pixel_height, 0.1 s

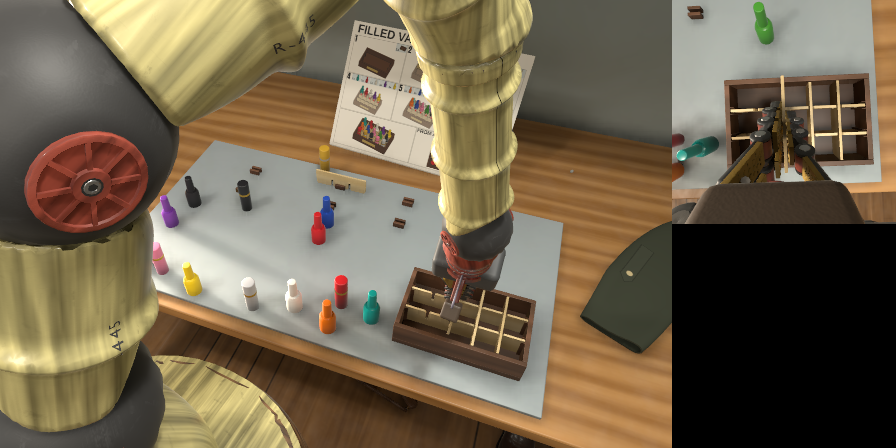R 199 710 526, 13 93 35, 93 0 -36, 3. Base. Camera 820, -1 72 69, 100 1 0

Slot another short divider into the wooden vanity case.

R458292103500500500497 B500500500
